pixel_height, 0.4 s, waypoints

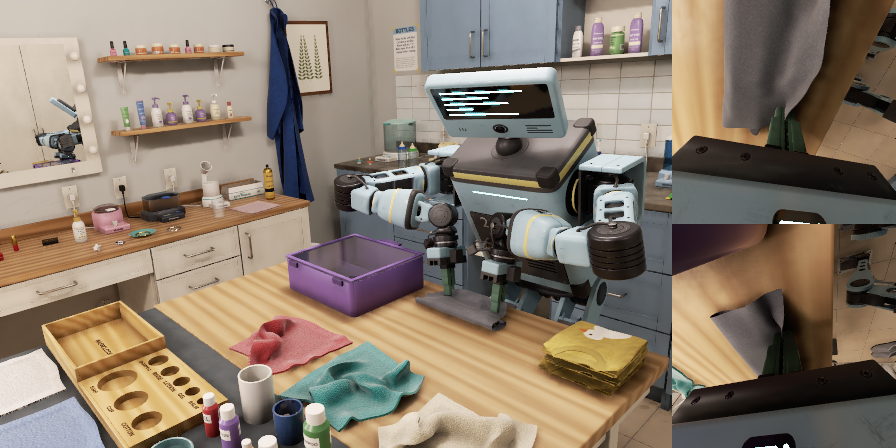R 272 594 1349, 0 95 -31, 78 19 60, 2. L 367 597 1232, -16 98 -14, 75 21 63, 2. Base. Camera 619, -2 27 96, 100 7 0

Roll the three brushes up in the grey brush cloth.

R448289025500500500520 L495306023500500500520 B500500500
